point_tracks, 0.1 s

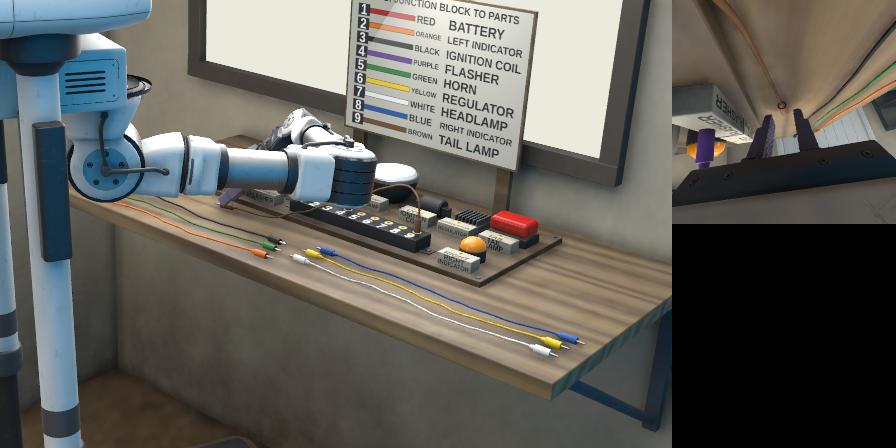R -208 -54 2066, -66 53 53, -44 30 -85, 27. Base. Camera 727, 5 -93 -36
0: (267.7, 160.9, 2.003)
1: (235.5, 192.0, 2.086)
2: (223.0, 198.7, 2.046)
base: (0.000, 0.000, 0.000)

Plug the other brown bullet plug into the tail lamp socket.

0: (266.4, 164.4, 2.006)
1: (234.5, 196.4, 2.087)
2: (223.2, 202.6, 2.051)
